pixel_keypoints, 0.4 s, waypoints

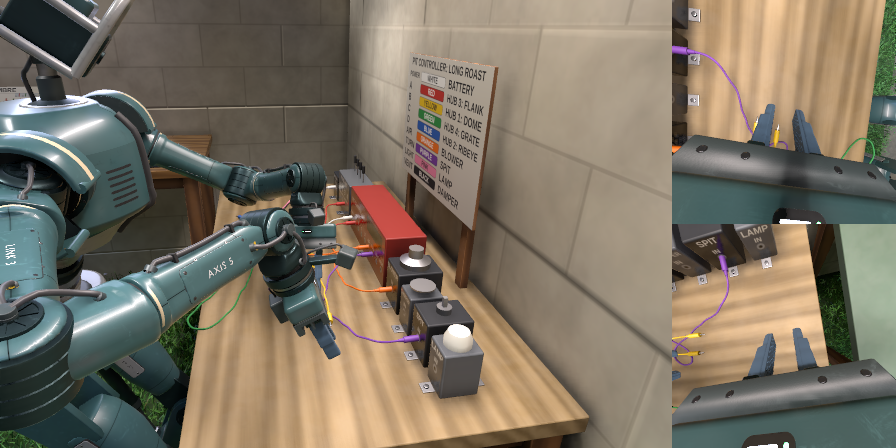R -10 180 693, 39 81 44, 20 39 -90, 26. L -54 121 882, 2 100 -1, -100 2 -4, 26. Base. Camera 579, 1 -92 -40

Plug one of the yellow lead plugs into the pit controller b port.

L470499500 B500546500
